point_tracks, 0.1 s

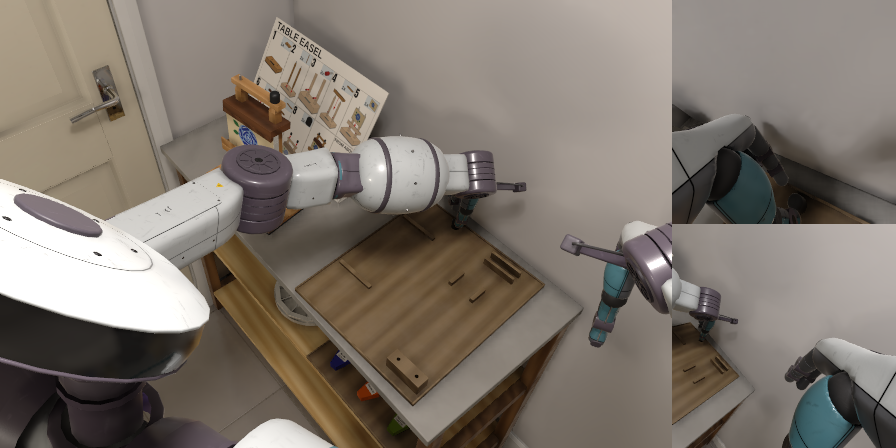R 382 99 846, 0 65 76, 52 -65 56, 119, tips 21 -14 152, 30 130 154, 6 130 155. L 284 -27 1432, 0 69 73, 4 73 -69, 17, tips 21 -32 153, 23 -84 155, 9 -55 93. Base. Camera 1129, 0 -65 -76
0: (646.5, 239.8, 0.754)
1: (598.8, 332.5, 0.807)
2: (625.8, 260.1, 0.884)
3: (0.021, -0.014, 0.152)
4: (0.030, 0.130, 0.154)
5: (0.006, 0.130, 0.155)
10: (464.7, 173.1, 1.345)
11: (458.1, 217.2, 1.420)
12: (455.3, 205.9, 1.445)
13: (0.021, -0.032, 0.153)
14: (0.023, -0.084, 0.155)
15: (0.009, -0.055, 0.093)
base: (0.000, 0.000, 0.000)

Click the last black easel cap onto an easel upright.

0: (646.4, 239.7, 0.754)
1: (598.7, 332.4, 0.807)
2: (625.7, 260.0, 0.884)
10: (464.4, 174.1, 1.348)
11: (457.9, 218.1, 1.422)
12: (455.1, 206.8, 1.447)
13: (0.022, -0.031, 0.153)
15: (0.009, -0.054, 0.092)
